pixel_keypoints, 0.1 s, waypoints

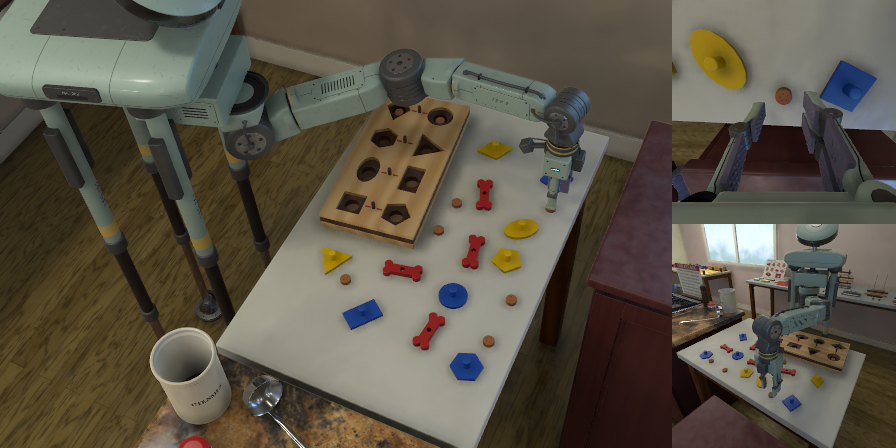R 471 -66 1854, 10 62 78, 41 -74 53, 43. Base. Camera 1501, -10 -62 -78

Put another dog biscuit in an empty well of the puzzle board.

R721404507713476506721445506 B500500500
